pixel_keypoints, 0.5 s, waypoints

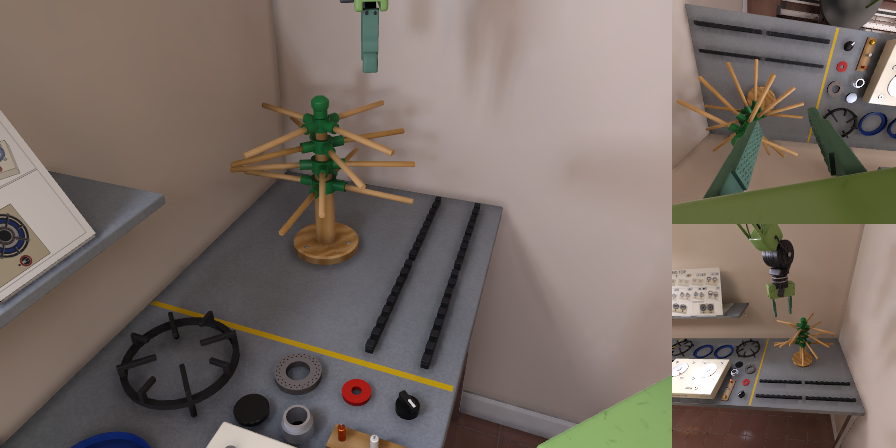R 53 -257 821, 3 84 54, -1 54 -84, 60. Base. Camera 688, -3 -84 -54

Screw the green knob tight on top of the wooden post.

done
